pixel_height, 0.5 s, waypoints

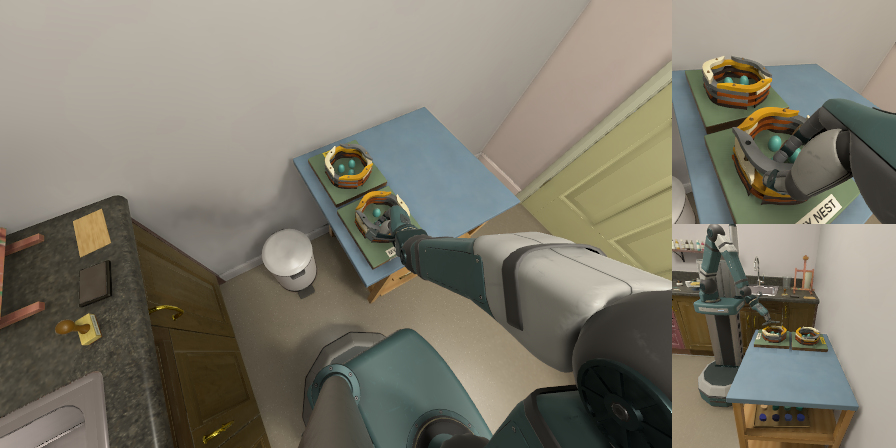R 115 624 309, -40 90 19, 43 0 90, 4, tips 15 32 124, 16 59 126, 7 44 70. Base. Head 62 63. Camera 740, 0 89 45, 100 0 0

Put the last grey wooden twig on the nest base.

R376228104501502502496t500504499i501496499m500500500 B500500500
